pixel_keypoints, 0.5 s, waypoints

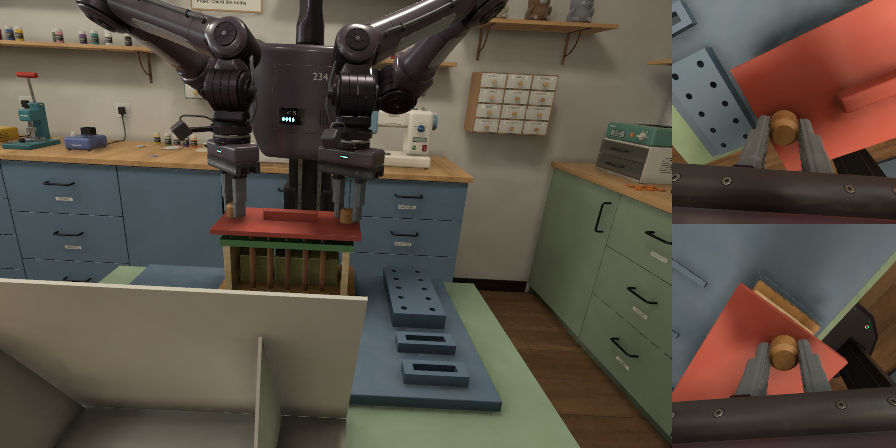R -188 -30 741, -4 94 33, -66 -27 70, 27. L 22 -21 740, -4 94 33, -86 -20 46, 27. Base. Camera 409, 5 -94 -33

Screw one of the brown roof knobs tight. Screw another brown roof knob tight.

R396378500396477510402473490 L514386499511480497510485501 B500500500
